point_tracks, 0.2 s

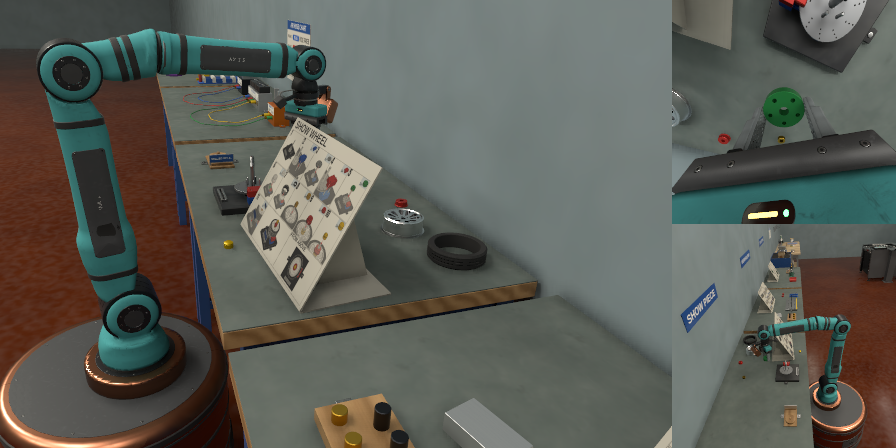R -84 -210 1435, -3 91 40, -81 -26 53, 53. Base. Camera 535, 4 -92 -40
0: (304.8, 102.4, 1.387)
1: (315.1, 148.9, 1.416)
2: (294.3, 144.1, 1.455)
base: (0.000, 0.000, 0.000)

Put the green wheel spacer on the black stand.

0: (283.9, 96.7, 1.370)
1: (294.5, 143.0, 1.407)
2: (274.3, 140.0, 1.429)
